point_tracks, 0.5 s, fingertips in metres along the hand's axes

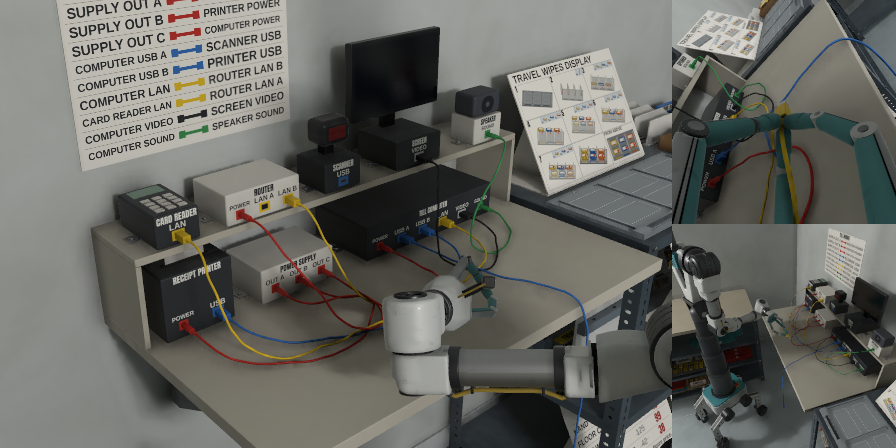R 245 107 1380, 48 -9 87, 0 99 10, 2, tips 0 -9 200, 6 3 199, -6 3 200. Base. Camera 1621, -1 -91 -42
0: (453.9, 298.1, 1.275)
1: (479.0, 279.5, 1.378)
2: (478.8, 292.4, 1.381)
3 thumb: (0.000, -0.009, 0.200)
4 index: (0.006, 0.003, 0.199)
5 middle: (-0.006, 0.003, 0.200)
base: (0.000, 0.000, 0.000)

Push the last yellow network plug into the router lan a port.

0: (441.4, 291.5, 1.236)
1: (442.5, 267.2, 1.351)
2: (445.2, 278.7, 1.354)
3 thumb: (0.000, -0.004, 0.198)
4 index: (-0.001, -0.002, 0.196)
5 middle: (0.000, -0.001, 0.197)
